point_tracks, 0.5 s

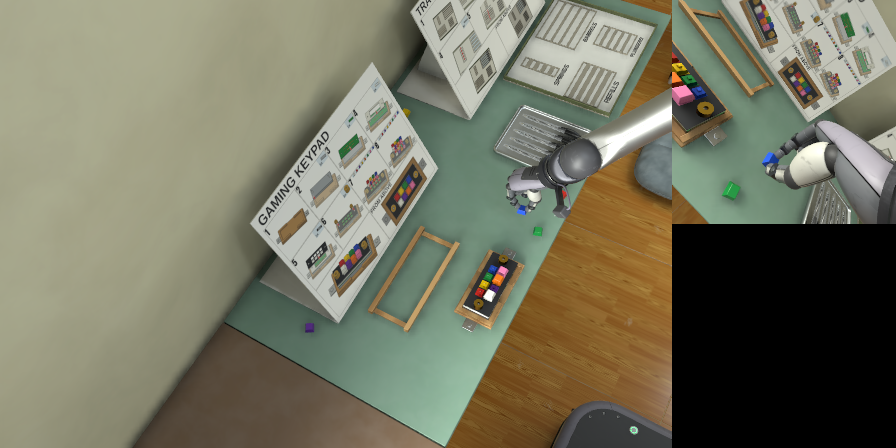R 371 -37 1438, 19 55 81, -86 -30 40, 3, tips 13 28 105, 14 49 105, 6 37 53, -8 35 48. Base. Camera 1312, -10 -52 -85
0: (522.9, 167.6, 1.340)
1: (527.3, 206.3, 1.433)
2: (516.0, 202.9, 1.442)
3: (0.013, 0.028, 0.105)
4: (0.014, 0.049, 0.105)
5: (0.006, 0.037, 0.053)
6: (-0.008, 0.035, 0.048)
base: (0.000, 0.000, 0.000)

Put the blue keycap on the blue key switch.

0: (486.4, 215.6, 1.304)
1: (499.2, 254.7, 1.389)
2: (489.6, 251.5, 1.399)
3: (0.014, 0.038, 0.102)
4: (0.015, 0.040, 0.102)
5: (0.005, 0.037, 0.053)
